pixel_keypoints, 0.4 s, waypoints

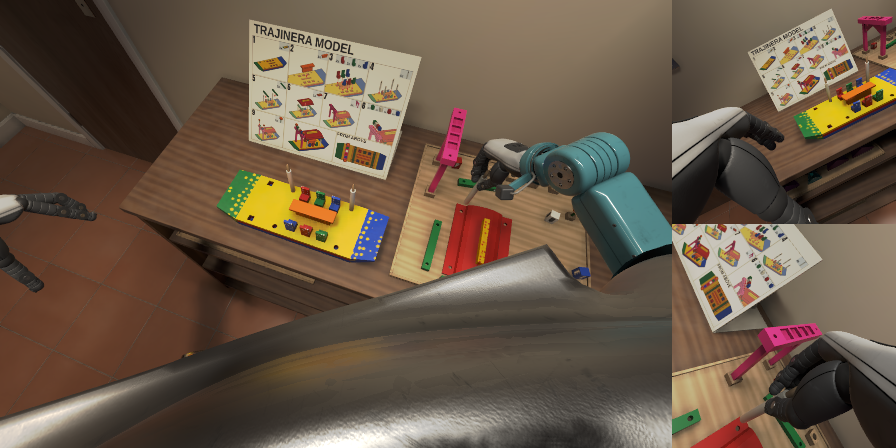R 300 -89 617, 0 42 91, -15 -90 42, 4, tips 16 37 124, 21 56 125, 4 56 126. L -415 35 450, 29 50 82, -27 86 -43, 96, tips 15 12 123, 21 -106 124, 4 -106 125. Base. Head -17 63. Camera 680, 0 -45 -89

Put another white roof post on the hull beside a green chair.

R590414475575472482571460478t498505498i500500500m500496498 L131467500199588500251485500 B500500500 E501499
